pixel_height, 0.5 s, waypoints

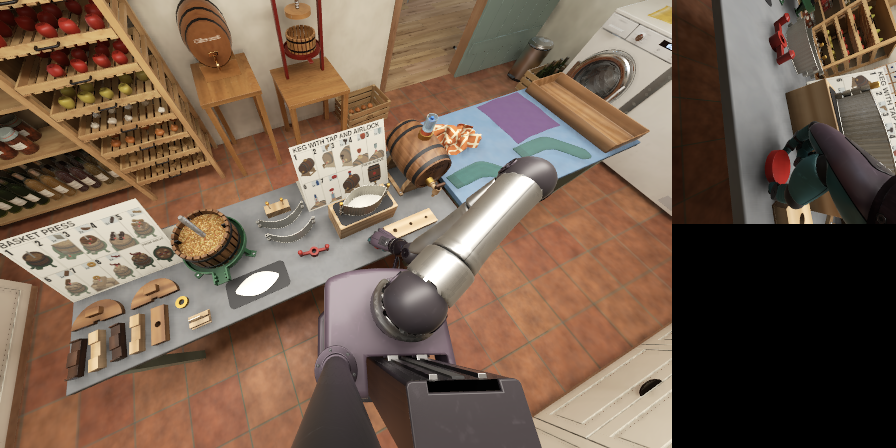R 183 891 355, 19 91 38, -89 0 45, 27, tips 14 17 124, 14 75 125, 7 44 69, -9 40 61, -21 40 55. Base. Camera 912, 0 89 45, 100 0 0

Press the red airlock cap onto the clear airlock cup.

R391224120500500500485t502526494i504474493m500500495r500501496l500500497 B500500500
